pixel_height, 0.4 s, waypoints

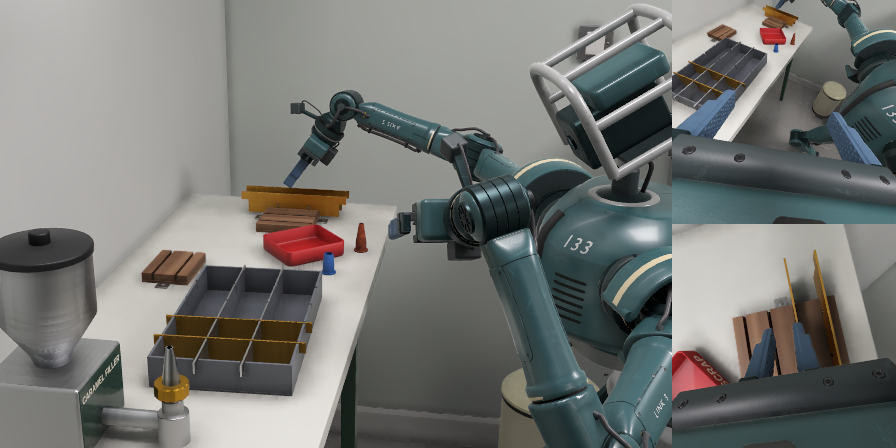R -93 620 1990, -57 81 9, 16 1 99, 22. L 136 419 1131, -16 44 88, 99 5 16, 110. Base. Camera 713, 0 34 94, 100 -1 0

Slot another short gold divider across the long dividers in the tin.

R292195049501500500501 L440229294 B500500500
